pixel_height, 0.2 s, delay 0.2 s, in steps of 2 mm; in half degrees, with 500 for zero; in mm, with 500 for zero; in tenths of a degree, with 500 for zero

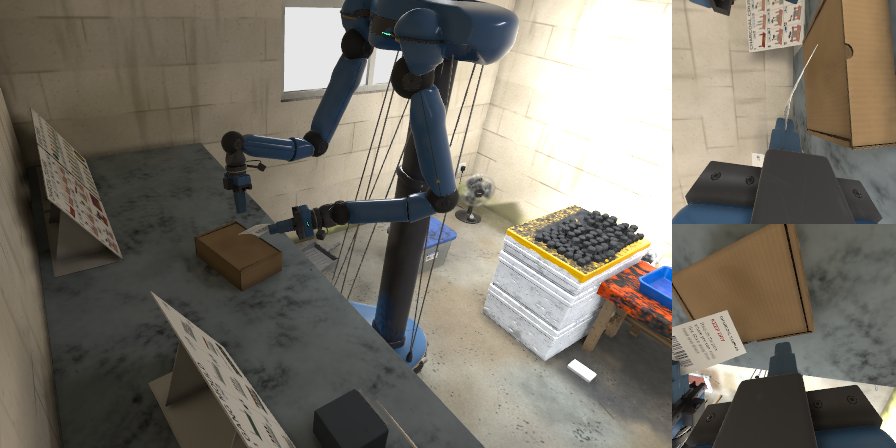R -264 759 1295, 11 97 -19, -65 22 73, 0. L -141 742 1156, -94 16 -30, 19 98 -10, 0. Base. Camera 1739, 4 52 85, 100 -8 0

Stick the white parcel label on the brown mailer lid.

R236216493486491493501 L258233486501501500499 B500500500
